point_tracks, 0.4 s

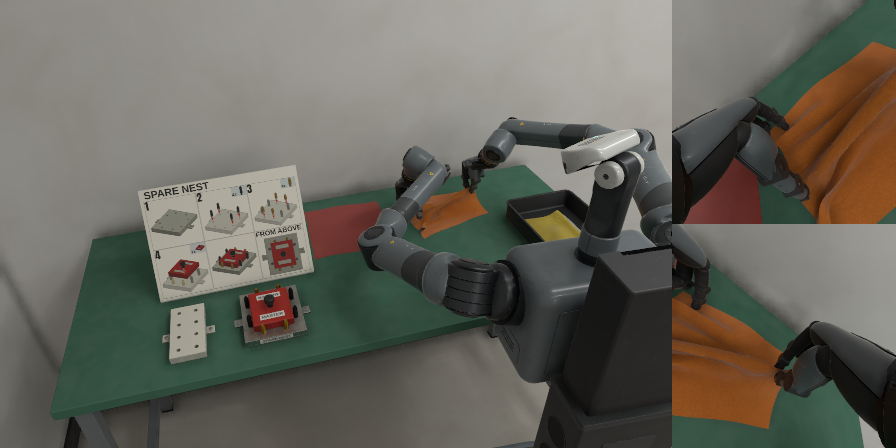R 426 -116 1674, 5 81 59, -24 -56 79, 0, tips 16 37 122, 24 50 123, 6 45 64, -14 43 56. L 241 -51 1672, 10 90 43, 24 40 -88, 62, tips 17 13 122, 27 -87 127, 6 -44 75, -13 -40 66. Base. Camera 1778, -6 -82 -58
0: (472.8, 153.2, 1.604)
1: (470.5, 188.2, 1.666)
2: (467.7, 185.0, 1.682)
3: (0.016, 0.037, 0.122)
4: (0.024, 0.050, 0.123)
5: (0.006, 0.045, 0.064)
6: (-0.014, 0.043, 0.056)
10: (409.5, 171.6, 1.620)
11: (415.8, 212.0, 1.636)
12: (406.2, 202.3, 1.708)
13: (0.017, 0.013, 0.122)
14: (0.027, -0.087, 0.127)
15: (0.006, -0.044, 0.075)
16: (-0.013, -0.040, 0.066)
base: (0.000, 0.000, 0.000)

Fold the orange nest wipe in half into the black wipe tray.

0: (472.4, 153.3, 1.605)
1: (470.1, 188.3, 1.668)
2: (467.3, 185.1, 1.683)
3: (0.018, 0.046, 0.119)
4: (0.023, 0.042, 0.120)
6: (-0.013, 0.043, 0.057)
10: (408.1, 170.8, 1.633)
11: (414.7, 211.2, 1.645)
12: (404.6, 201.3, 1.723)
14: (0.028, -0.099, 0.125)
15: (0.006, -0.044, 0.074)
